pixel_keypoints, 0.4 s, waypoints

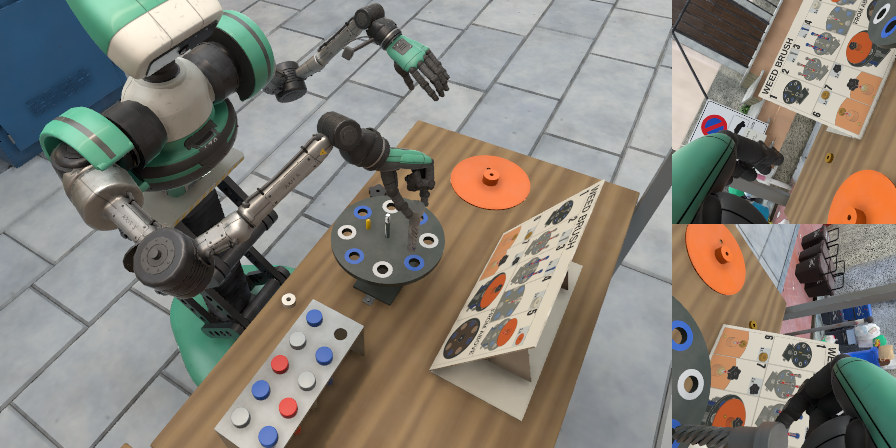R 147 -35 893, 37 85 38, 76 -51 40, 16, tips 15 24 124, 15 64 126, 7 45 63, -10 42 56, -22 42 51. L 217 -332 1215, 54 62 57, -40 -41 82, 96, tips 15 12 123, 21 -106 124, 4 -106 125, -13 -107 122, -28 -104 102. Base. Camera 966, -5 -65 -76

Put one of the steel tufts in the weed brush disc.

R576363534594452537601444531t501515496i502486495m500500500r500500500l500500500 L564241500573293500599306500
